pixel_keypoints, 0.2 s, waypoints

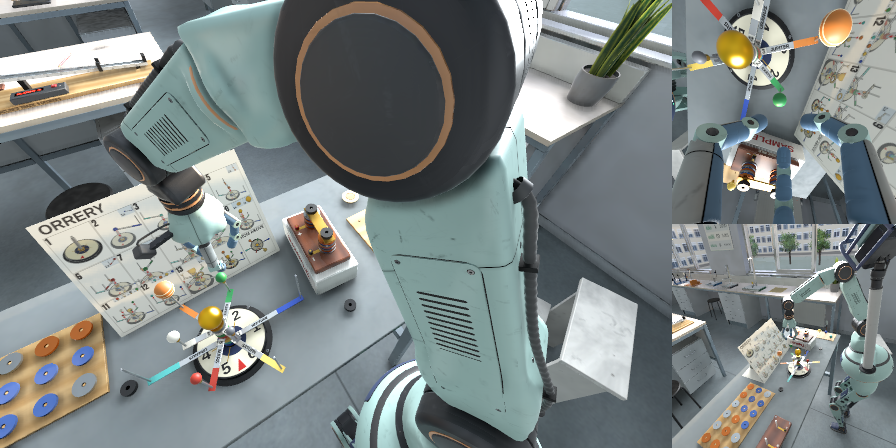R -232 57 559, 0 61 79, -37 -73 57, 44, tips 0 -30 147, 26 15 147, -26 15 147. Base. Camera 1540, 0 -63 -78

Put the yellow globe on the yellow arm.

R394467532415543530410511523t500500500i500500500m501500499 B500500500
